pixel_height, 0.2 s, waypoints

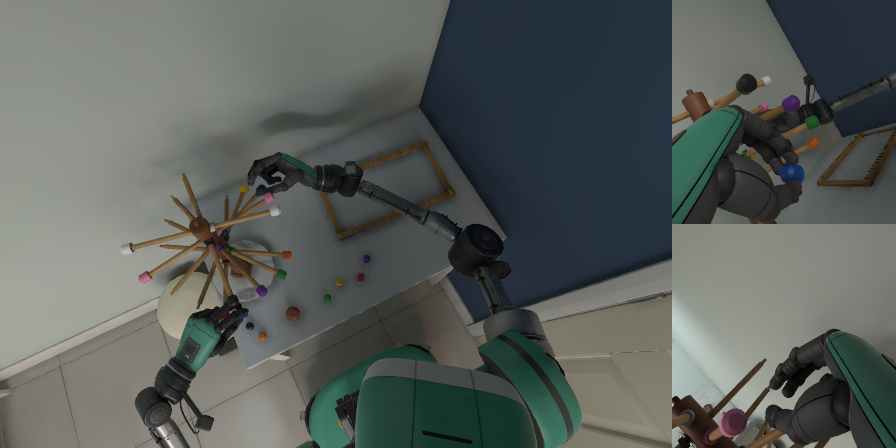R -180 782 372, -76 -13 -63, -57 -32 75, 14, tips 15 32 125, 24 61 125, 6 61 125, -10 40 66, -22 39 59. L -215 849 101, 47 66 58, -28 74 -62, 12, tips 15 -34 124, 24 -61 125, 6 -60 125, -10 -42 56, -22 -42 51. Base. Camera 1079, -1 94 34, 100 1 0

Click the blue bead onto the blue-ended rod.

R252190297500500499499t500500500i500501500m500500500r500500501l500500500 L216317250516489481488t501487496i499506498m500506498r500500500l500500500 B500500500
